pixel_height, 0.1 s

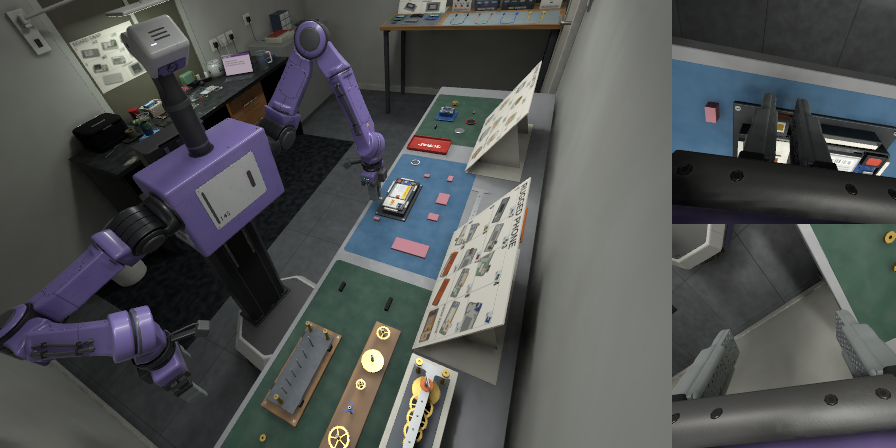R -410 658 233, 0 100 -1, 62 0 -78, 94. L 36 757 868, 3 100 -2, 47 1 88, 18. Base. Camera 801, -10 71 70, 99 14 0

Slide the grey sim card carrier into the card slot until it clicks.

R189376142500500500500 L374195040500500500490 B500500500
